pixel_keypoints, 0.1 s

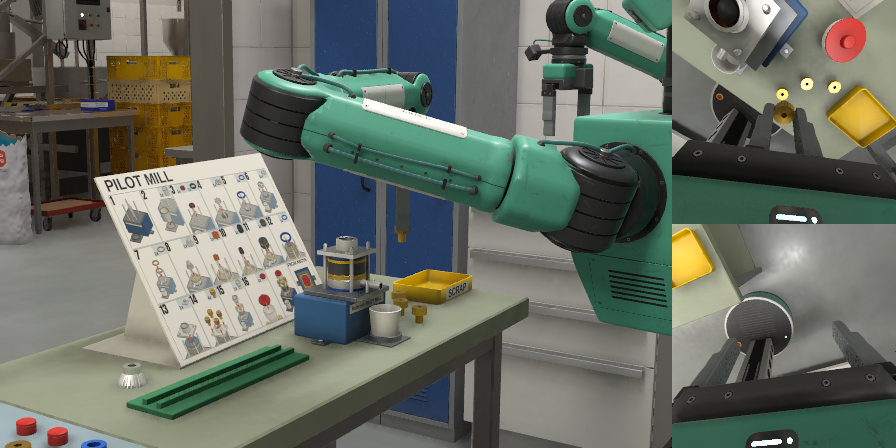R 440 -184 1857, 0 99 17, 69 -12 71, 110. L 109 -3 1594, 0 99 16, 6 -16 98, 23. Camera 440, 0 -99 -17

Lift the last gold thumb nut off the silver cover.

R730261500709358500744353500 L581416519582520512579524528
